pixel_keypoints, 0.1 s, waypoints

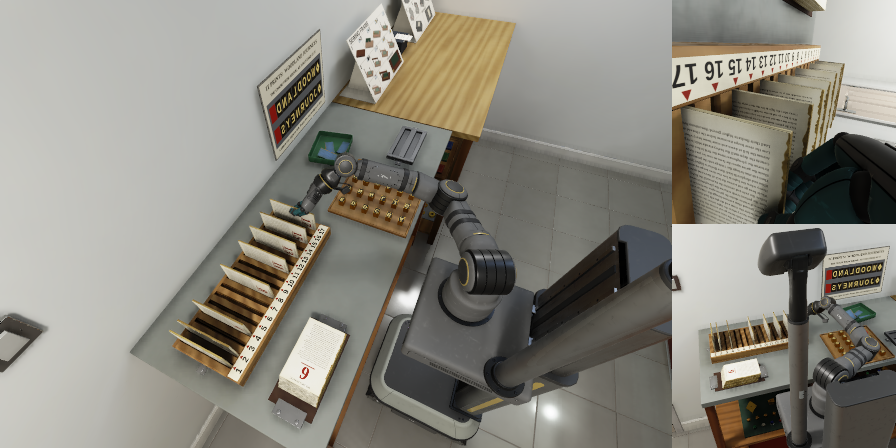R -128 -47 1001, -68 19 71, -35 77 -54, 4, tips 13 30 104, 18 47 105, 4 46 105. Base. Camera 887, -4 -59 -81

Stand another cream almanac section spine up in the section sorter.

R483461494461469497457481492t500499500i500501500m500501500 B500500500
